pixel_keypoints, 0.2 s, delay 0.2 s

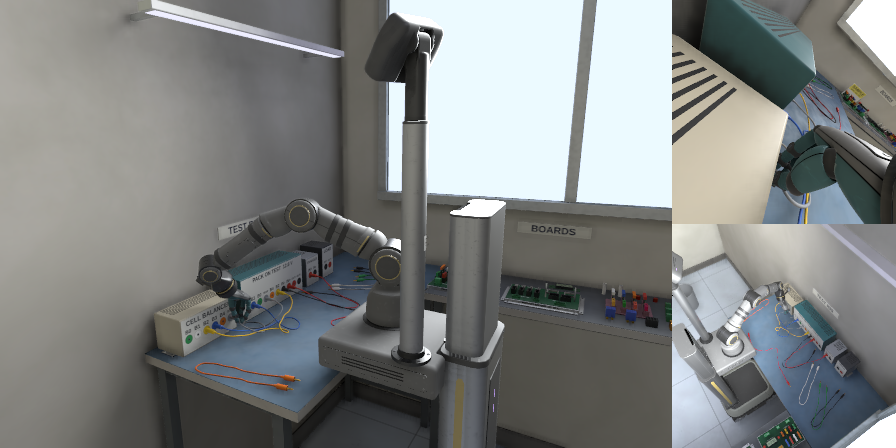R -302 294 1345, -8 97 24, 72 -11 69, 0, tips 11 33 105, 19 45 106, 3 43 106. Base. Camera 625, -2 -98 -22

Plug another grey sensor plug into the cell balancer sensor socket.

R404584499399639497407636501t502496500i500507499m501509500 B500500500
